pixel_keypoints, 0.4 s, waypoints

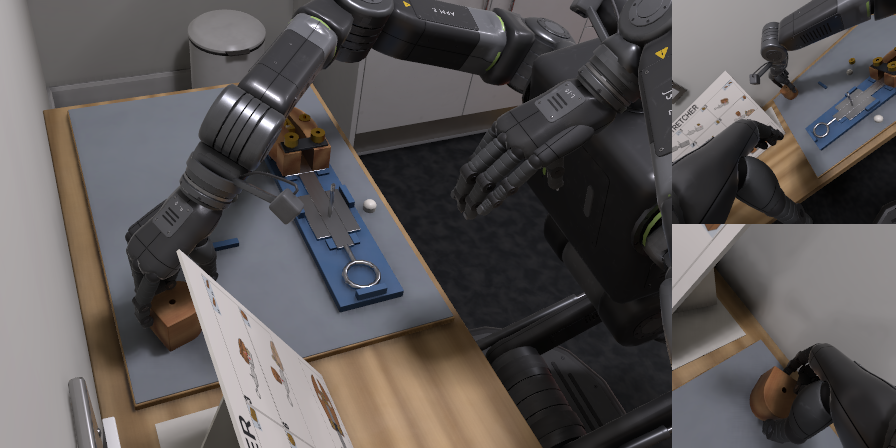R -184 89 831, -9 71 70, -74 42 -52, 42, tips 15 7 125, 15 86 126, 7 43 74, -10 40 66, -22 39 60. L 192 -41 795, -9 71 70, 95 -15 27, 96, tips 15 12 123, 21 -106 124, 4 -106 125, -13 -107 122, -28 -104 102. Camera 718, 9 -71 -70

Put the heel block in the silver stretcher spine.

R333506501355602494325627508t501514499i501484499m500500498r500500498l501500498 L703307500717432500624454500
